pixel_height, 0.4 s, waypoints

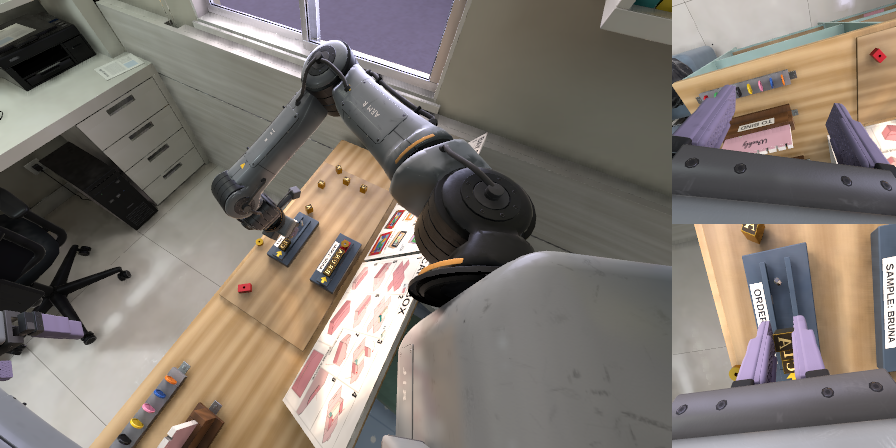R -138 705 386, 17 94 29, 86 0 -51, 21. L -470 466 38, 1 100 6, 83 -4 56, 94. Base. Head -81 60. Camera 796, 0 87 50, 100 0 0

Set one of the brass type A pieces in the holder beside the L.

R289231077500501500479 L037349330 B500500500
